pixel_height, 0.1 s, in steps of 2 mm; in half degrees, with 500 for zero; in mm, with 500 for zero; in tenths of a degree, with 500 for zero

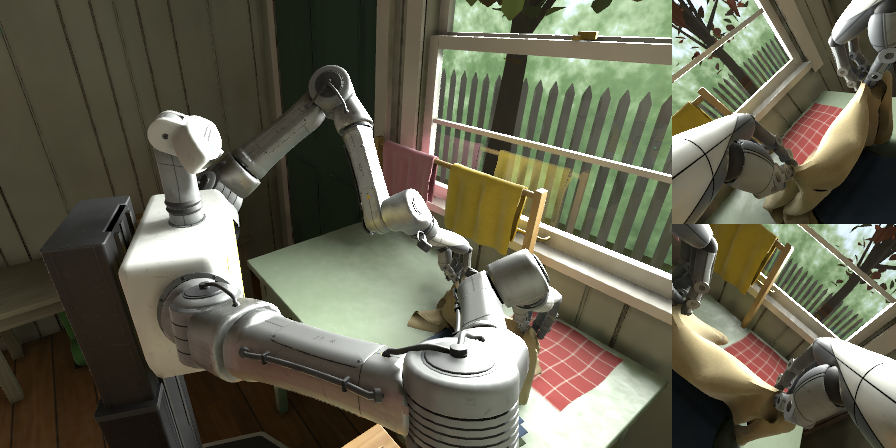R 375 580 632, 7 100 5, 77 -9 64, 0, tips 19 51 131, 26 63 136, 5 61 135, -11 56 132. L 266 574 800, 9 100 2, -97 9 -24, 0, tips 20 -58 129, 29 -65 137, 5 -47 130, -11 -52 131. Base. Camera 1598, -1 46 89, 100 2 0

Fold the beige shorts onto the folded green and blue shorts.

R517334507502499500500t503529483i495475489m500488494r500500500 L443283510500500500501t503475484i491531486m500500500 B500500500
